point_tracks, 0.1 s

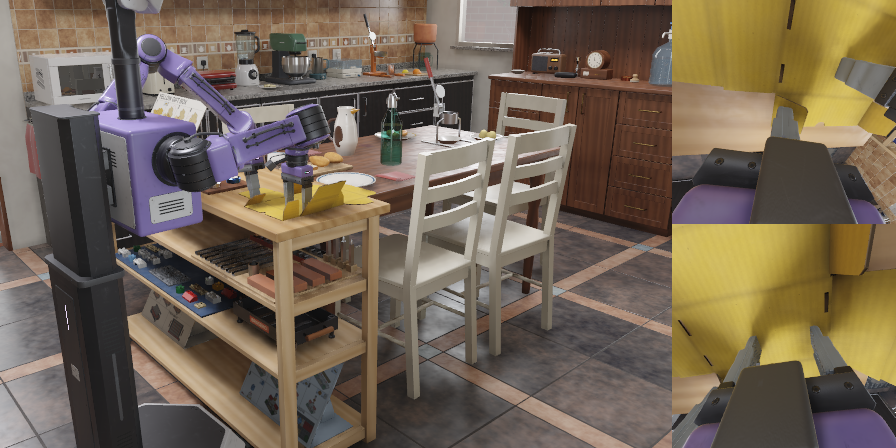R -114 -59 1941, 1 95 32, 68 23 -70, 72. L -247 -91 1975, 17 97 14, 64 0 -77, 0. Base. Camera 571, -1 -95 -32
0: (295.9, 164.3, 1.902)
1: (287.6, 200.2, 1.973)
2: (306.9, 206.5, 1.909)
10: (246.6, 154.6, 1.959)
11: (256.0, 193.3, 1.968)
12: (252.4, 193.5, 1.983)
base: (0.000, 0.000, 0.000)

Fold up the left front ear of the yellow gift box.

0: (296.3, 166.6, 1.905)
1: (287.9, 202.4, 1.976)
2: (307.3, 208.8, 1.911)
10: (255.2, 160.4, 1.935)
11: (260.7, 199.8, 1.959)
12: (256.8, 198.9, 1.973)
